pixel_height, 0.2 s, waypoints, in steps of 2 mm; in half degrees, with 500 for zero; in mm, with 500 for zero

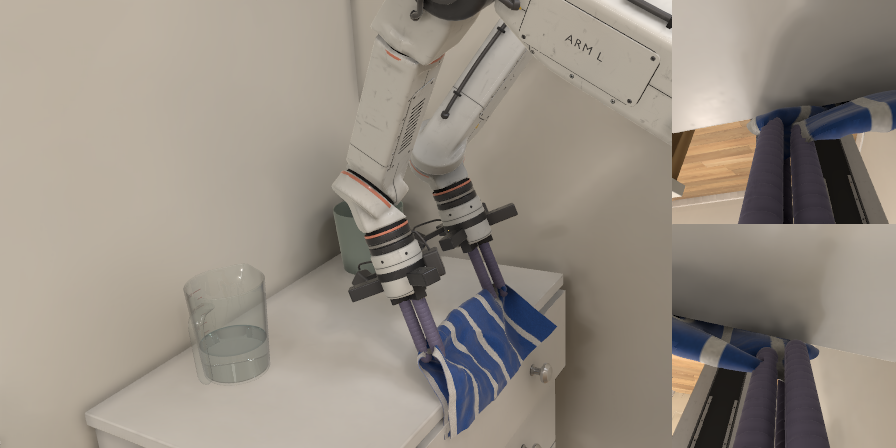R 202 530 1143, 30 94 -18, -41 30 86, 9. L 85 529 968, 28 94 -20, 56 2 83, 9. Camera 1383, -3 32 95, 100 10 0

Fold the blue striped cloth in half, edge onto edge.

R473293423501499501496 L412351423501499501496
